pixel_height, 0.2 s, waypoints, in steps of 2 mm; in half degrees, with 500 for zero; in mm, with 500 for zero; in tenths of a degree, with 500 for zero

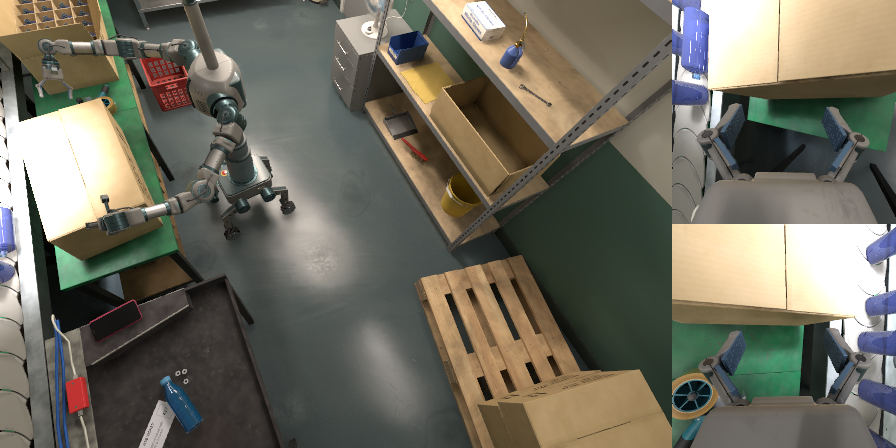R -1205 1312 1244, -2 72 -69, -75 -47 -46, 96. L -807 1311 600, -62 72 29, 76 47 45, 96. Base. Camera 2307, 9 89 44, 100 -10 0

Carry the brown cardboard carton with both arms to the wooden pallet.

R059101487 L106224488500501500500 B500500500
